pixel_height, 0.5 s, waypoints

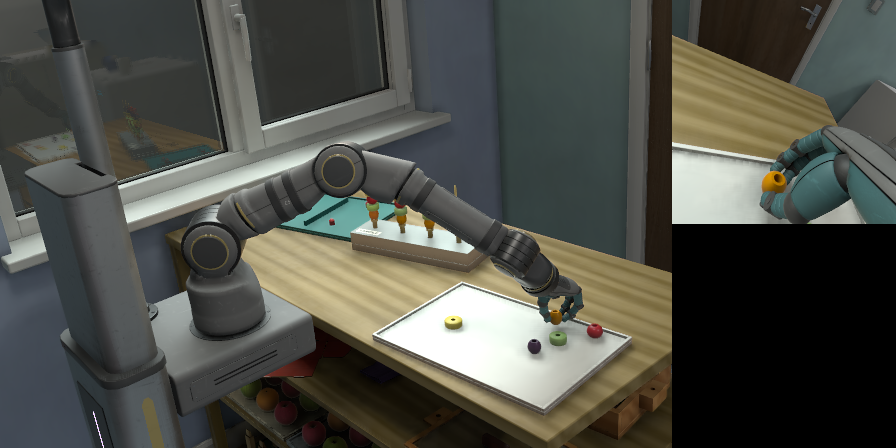R 314 712 1226, -7 95 30, 98 0 22, 17, tips 13 24 104, 20 54 105, 5 53 105. Base. Camera 746, -5 37 93, 99 12 0

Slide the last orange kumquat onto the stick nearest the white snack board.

R531271090500493500485t500508498i499495498m500496499 B500500500
